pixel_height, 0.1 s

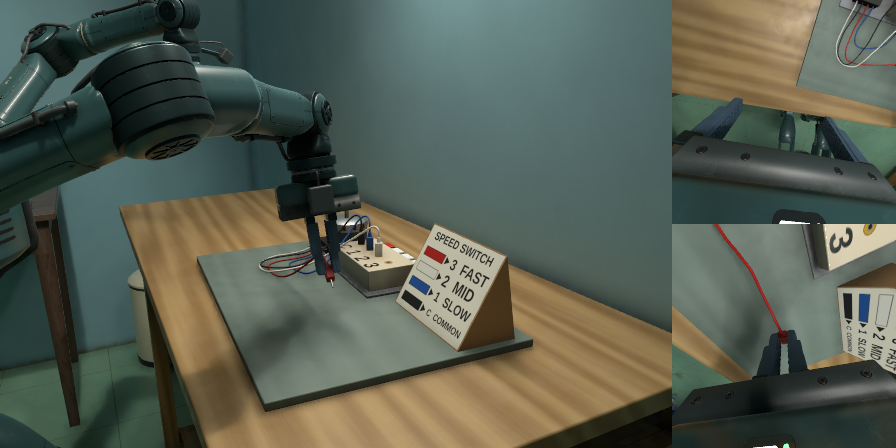R -19 263 730, 13 98 -15, 97 -9 21, 11. L -285 98 1065, 0 100 0, 38 0 -93, 110. Base. Camera 354, -1 27 96, 100 3 0

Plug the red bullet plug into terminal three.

R333254100519505502489 L189127256 B500500500
